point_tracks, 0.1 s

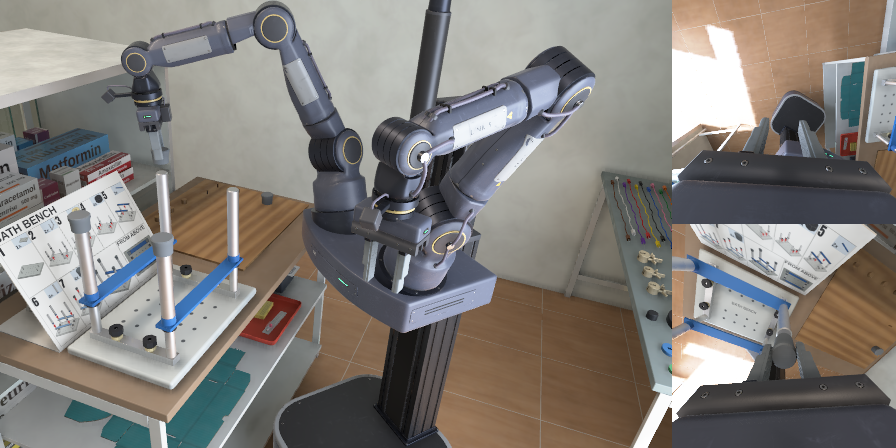R -433 -177 1329, 4 87 49, -18 -48 86, 33. L 76 86 866, -8 88 47, -83 -32 45, 42. Base. Camera 1618, 8 -88 -47
0: (148.0, 102.7, 1.270)
1: (157.1, 154.6, 1.306)
2: (159.2, 146.7, 1.352)
10: (392.1, 210.3, 0.809)
11: (365.7, 270.2, 0.880)
12: (399.4, 284.3, 0.852)
base: (0.000, 0.000, 0.000)

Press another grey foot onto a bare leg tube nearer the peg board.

0: (148.5, 104.6, 1.273)
1: (157.6, 156.1, 1.310)
2: (159.6, 148.6, 1.353)
10: (392.1, 210.3, 0.810)
11: (365.6, 270.1, 0.880)
12: (399.4, 284.3, 0.852)
